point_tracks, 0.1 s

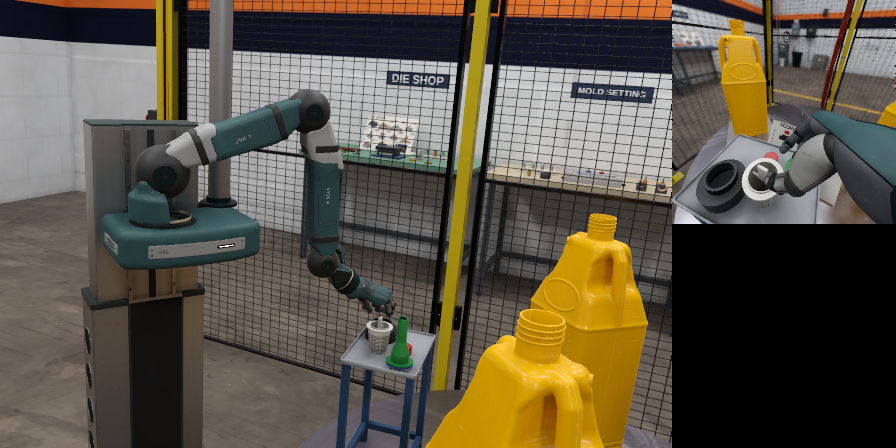R 112 226 1595, 16 63 76, 94 14 -31, 21, tips 15 22 124, 15 73 125, 6 44 74. Base. Camera 1458, 6 -97 -24
0: (372.9, 284.2, 1.504)
1: (370.3, 308.6, 1.601)
2: (385.6, 311.5, 1.589)
3: (0.015, 0.022, 0.124)
4: (0.015, 0.073, 0.125)
5: (0.006, 0.044, 0.074)
base: (0.000, 0.000, 0.000)

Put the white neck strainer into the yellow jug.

0: (374.1, 289.4, 1.520)
1: (372.1, 313.1, 1.617)
2: (385.5, 315.5, 1.607)
3: (0.015, 0.026, 0.124)
4: (0.015, 0.069, 0.125)
